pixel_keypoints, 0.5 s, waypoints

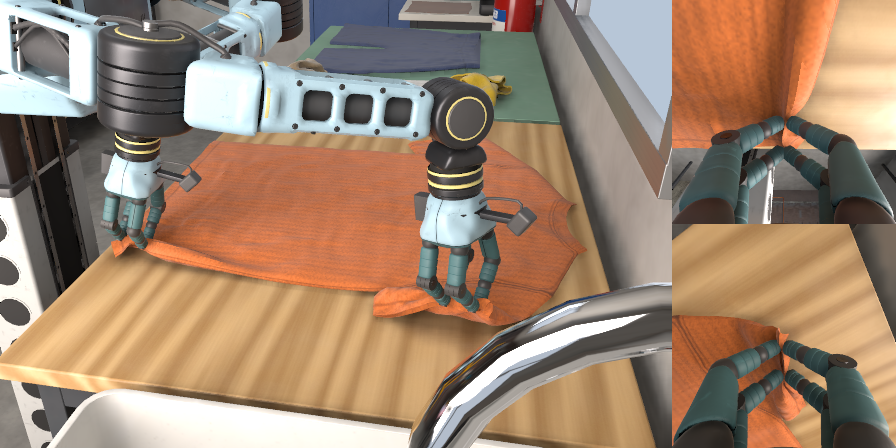R 146 86 772, 12 92 38, -66 36 -66, 0, tips 19 -10 129, 19 6 127, -19 8 128, -19 -8 129. L -296 16 967, -19 85 50, -20 46 -86, 0, tips 18 9 129, 19 -7 128, -19 -6 128, -19 6 128. Base. Camera 1335, -1 -88 -47

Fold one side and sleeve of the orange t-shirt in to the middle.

R608381529631520516625530514t500521488i500473481m500470480r500530479 L303384505297500503304489507t500492497i500511495m500511495r500489495 B499500500
